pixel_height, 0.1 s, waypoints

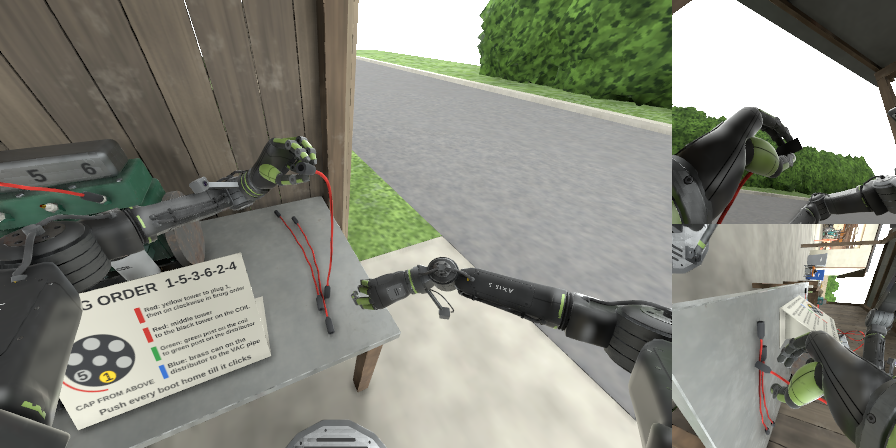R 81 567 352, -49 64 59, -77 -1 -64, 34, tips 15 22 124, 23 71 125, 6 71 125, -10 40 66, -21 39 60. L -55 186 357, 79 -5 -61, -27 86 -43, 14, tips 15 -33 124, 24 -62 125, 7 -62 125, -10 -43 56, -22 -42 51. Base. Head 0 41. Camera 673, 0 66 75, 100 0 0

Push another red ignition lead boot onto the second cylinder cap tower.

R364290107500500500501t500500500i500500500m500501499r500500500l500500500 L303168487500500500487t500480493i499508497m499510496r499501501l500500500 B500501500 E500502
